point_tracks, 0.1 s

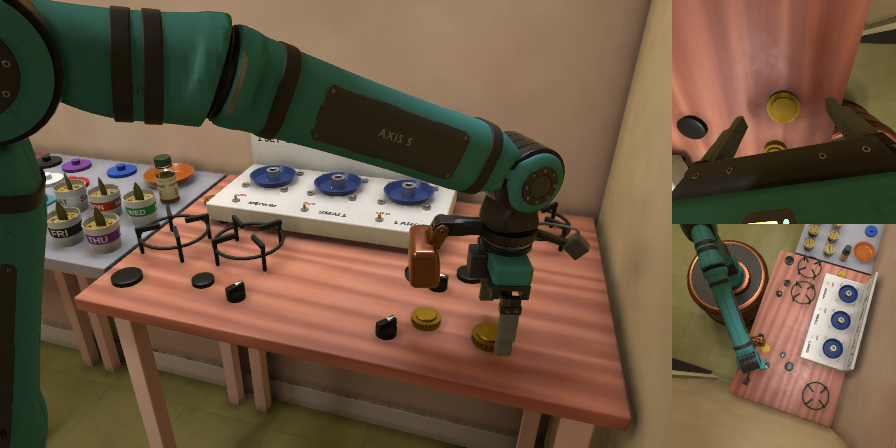R 224 133 746, 2 88 48, -7 48 -87, 110. Camera 522, -2 -88 -48
0: (504.8, 244.3, 0.689)
1: (485.5, 289.8, 0.803)
2: (502.9, 348.6, 0.690)

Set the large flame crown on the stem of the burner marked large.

0: (503.2, 244.2, 0.690)
1: (484.1, 289.6, 0.805)
2: (501.3, 348.3, 0.691)
